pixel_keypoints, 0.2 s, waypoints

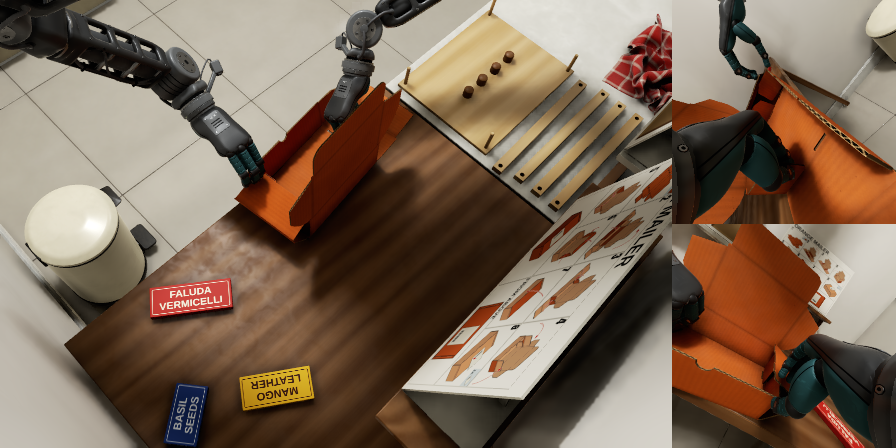R -167 -104 1140, 24 66 71, 66 43 -62, 30, tips 15 24 124, 21 70 125, 4 70 125, -13 70 122. L 33 -178 1246, 30 71 64, 67 -63 39, 0, tips 15 -32 123, 21 -44 124, 5 -44 123, -12 -45 120. Base. Camera 1079, 5 -43 -90

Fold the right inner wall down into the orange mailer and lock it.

R390346502406412502421426502t499500500i500499501m500500500r500500500 L499301501519370501512378501t507471488i497517491m501511493r501503498 B500500500
